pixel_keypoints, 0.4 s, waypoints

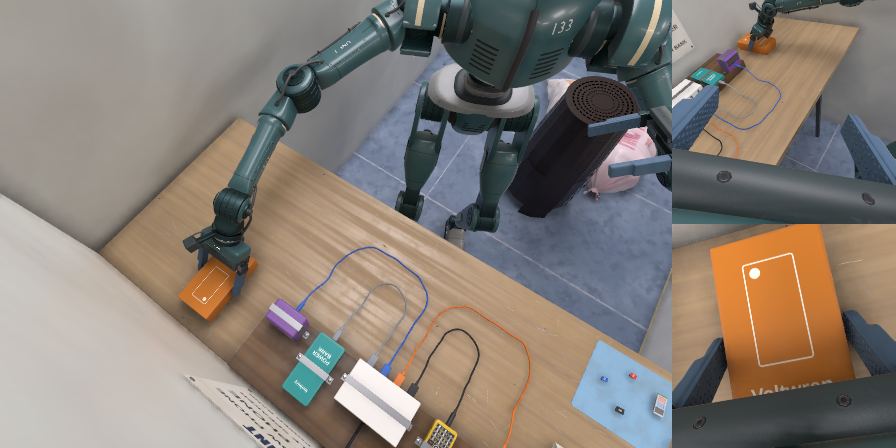R -276 127 909, -29 79 53, -81 -50 30, 101. L 446 -125 635, -91 14 39, 19 -69 70, 110. Base. Camera 891, -4 -44 -90

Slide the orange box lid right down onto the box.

R387512473400593475362551476 L856361500 B500500500
